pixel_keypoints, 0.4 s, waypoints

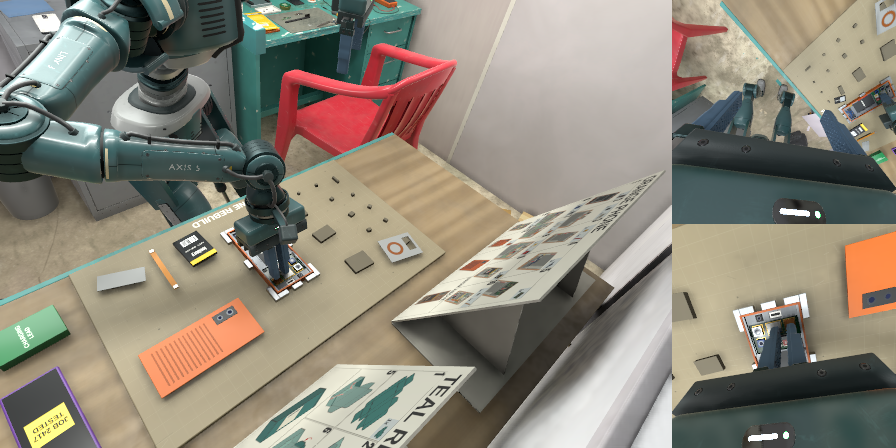R -102 80 719, 4 81 59, -75 41 -51, 10. L 28 -338 798, -12 68 72, -24 68 -69, 110. Base. Camera 614, 12 -68 -72

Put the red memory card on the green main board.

R432482503448560498436570502 B500500500
